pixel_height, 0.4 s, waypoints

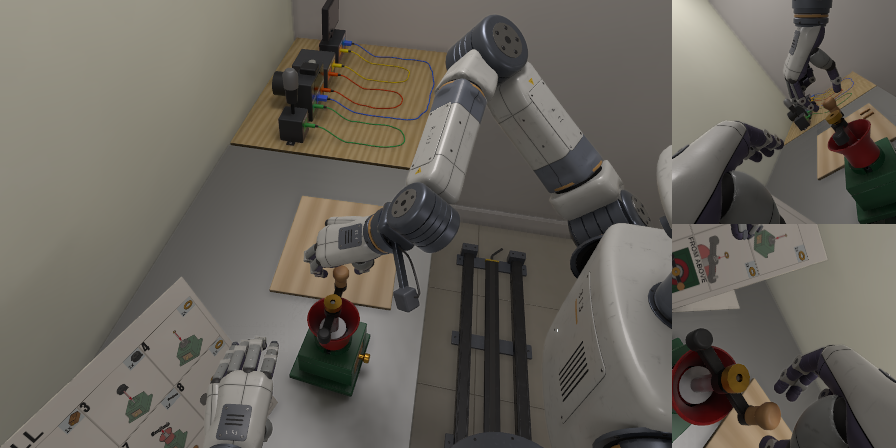R 7 619 494, 1 92 38, -100 -1 4, 42, tips 15 18 124, 23 75 125, 6 75 125, -10 40 66, -22 39 59. L -97 631 290, 3 82 57, -5 58 -82, 96, tips 15 12 123, 21 -106 124, 4 -106 125, -13 -107 122, -28 -104 102. Base. Camera 835, 0 72 69, 100 0 0

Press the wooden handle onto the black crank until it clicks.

R341262227457483497499t500500500i500500500m500500500r500500500l501500500 L265389203
